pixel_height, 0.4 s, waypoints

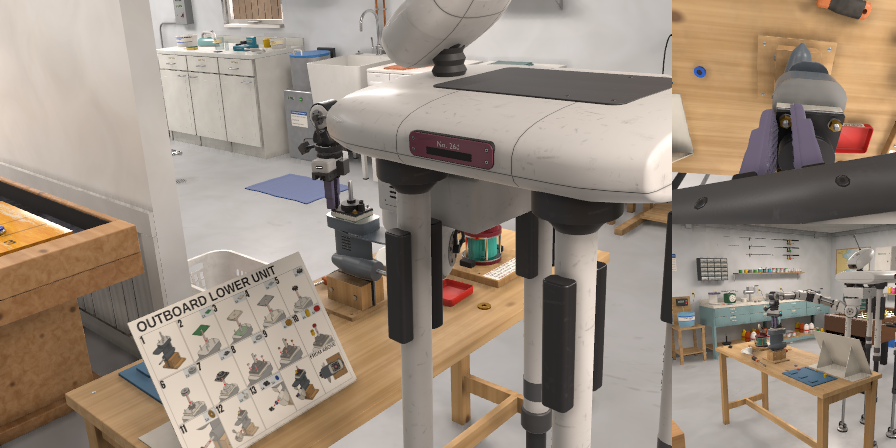R -49 579 1810, 0 100 0, 46 0 89, 14. Base. Camera 858, -2 33 94, 100 7 0

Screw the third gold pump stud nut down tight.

R332202279500419500486 B500500500
